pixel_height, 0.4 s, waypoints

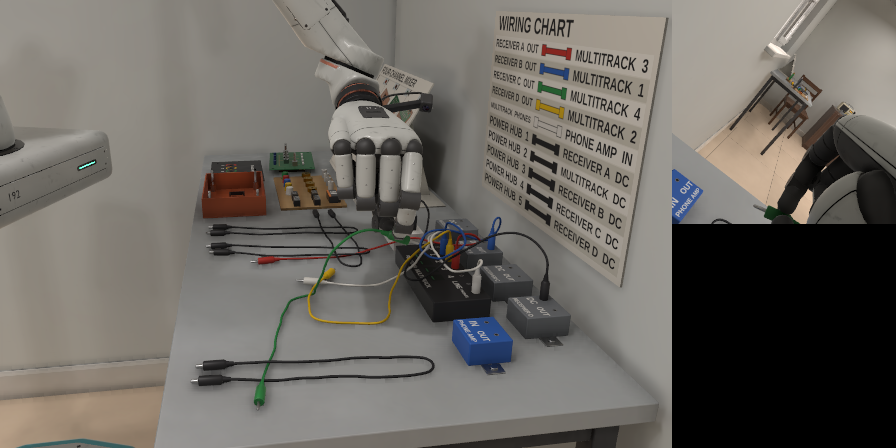R 73 284 725, 3 93 -36, 19 -36 -91, 0, tips 24 53 155, 26 79 157, 9 64 89, -14 61 79, -31 59 72. Base. Camera 422, 0 34 94, 100 0 0

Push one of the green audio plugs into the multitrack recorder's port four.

R419220150488442527500t501511494i502488494m500500500r500500500l501500500 B500500500
